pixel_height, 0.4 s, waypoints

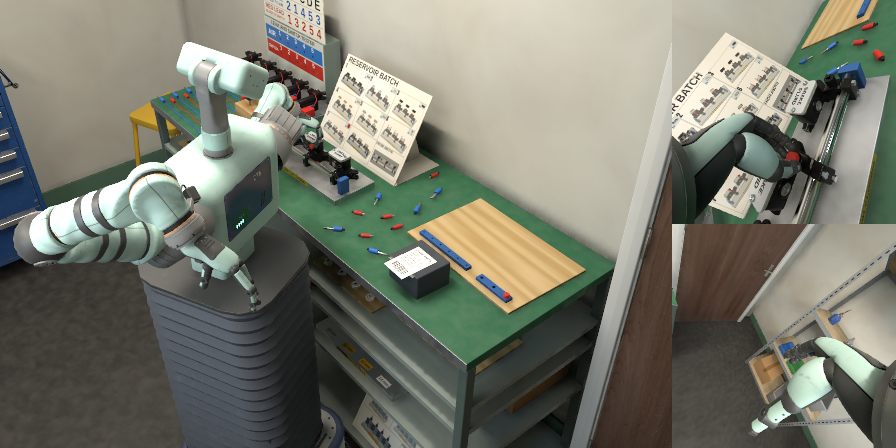R -206 779 854, 0 100 0, 88 0 -47, 81, tips 13 -10 103, 18 89 104, 3 90 105. L -129 1173 1968, 1 100 0, -99 1 -16, 12, tips 13 -27 105, 20 -51 106, 6 -51 106. Base. Camera 1284, -3 60 80, 100 4 0

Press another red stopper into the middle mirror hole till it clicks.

R228292505 L311144109500500500498t500499500i500501500m500501500 B500500500
